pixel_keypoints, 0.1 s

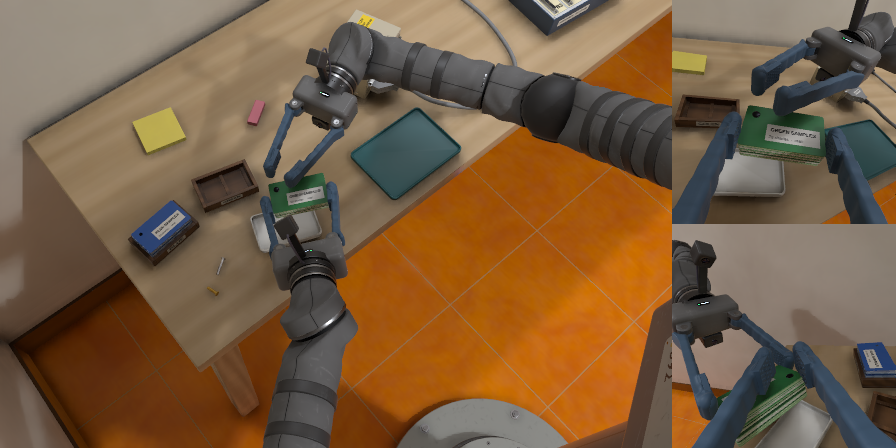R -84 -81 998, -48 83 -29, -87 -43 22, 20. L -56 -35 1004, -14 -65 75, 98 -22 0, 89. Camera 1773, 3 -44 -90

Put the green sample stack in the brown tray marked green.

R495288486 L456532511475449515414473509
